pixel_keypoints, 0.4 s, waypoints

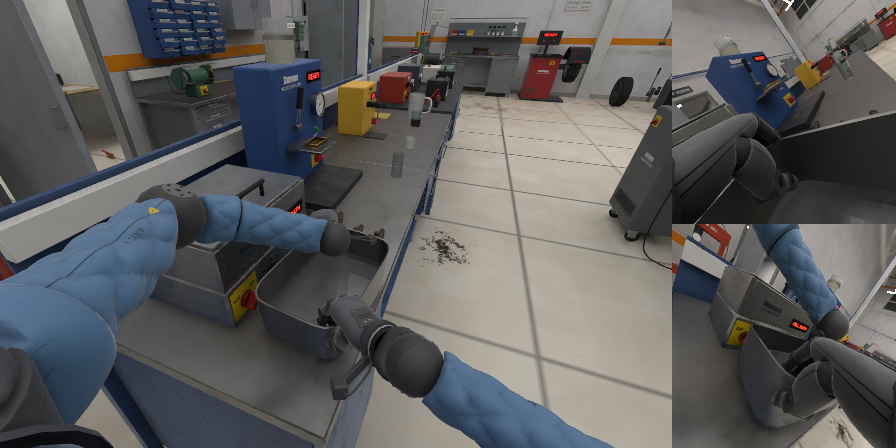R -11 203 573, -31 59 75, -30 -81 51, 11, tips 17 34 123, 25 64 124, 6 58 125, -14 57 121. L -21 34 850, -5 49 87, 20 86 -48, 15, tips 16 -24 123, 24 -56 123, 6 -55 125, -13 -52 121. Head 36 32. Camera 566, 0 -84 -53

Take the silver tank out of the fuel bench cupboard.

R542633470516679478512662469t504530486i499484494m500489494r500496498 L505488481502526488500516480t505467488i499511496m500511494r500500500 E500500
